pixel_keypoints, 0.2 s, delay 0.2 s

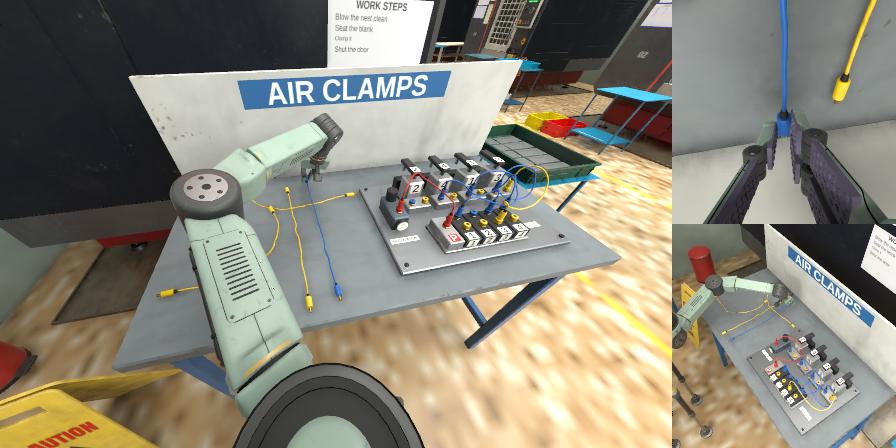R -106 -175 815, -33 28 90, -94 2 -35, 13. Base. Head -4 44. Camera 493, 0 -72 -69

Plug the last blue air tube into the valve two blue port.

R478374444471413441467414442 B500500500
